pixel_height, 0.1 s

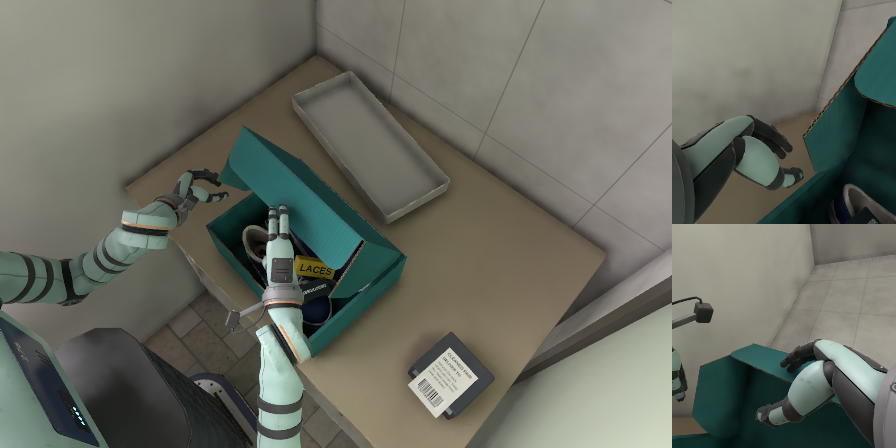R -104 703 382, -20 45 87, 19 -85 49, 60, tips 13 3 104, 18 75 106, 3 77 105. L -231 790 525, 70 62 35, 43 1 -90, 23, tips 13 -21 104, 18 -57 105, 4 -57 105. Base. Camera 990, 1 87 49, 100 -1 0

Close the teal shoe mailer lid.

R273227285499500500499t500501500i500500500m499496501 L226174193494517507501t500500500i500499500m500500500 B500500500
